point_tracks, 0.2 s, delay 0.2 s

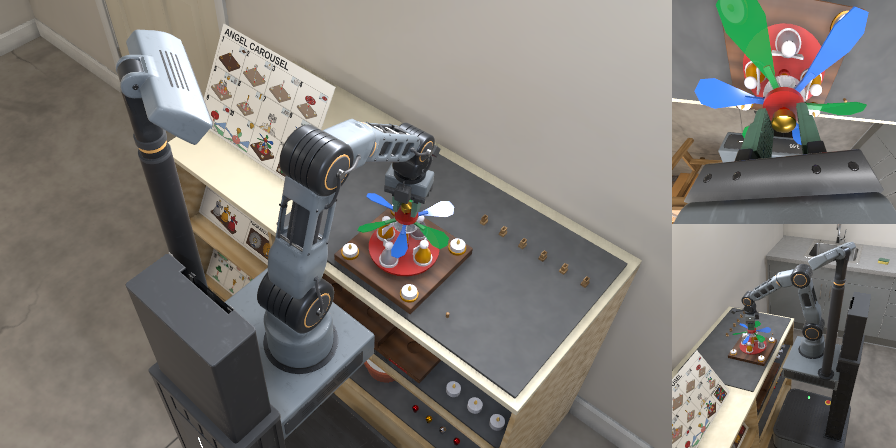R 160 -42 1640, 2 65 76, 91 31 -29, 32. Base. Camera 1421, -2 -65 -76
0: (409.3, 166.6, 1.549)
1: (395.4, 201.1, 1.648)
2: (416.9, 207.9, 1.633)
base: (0.000, 0.000, 0.000)

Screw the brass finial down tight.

0: (409.5, 166.3, 1.550)
1: (393.0, 201.9, 1.646)
2: (419.9, 206.5, 1.635)
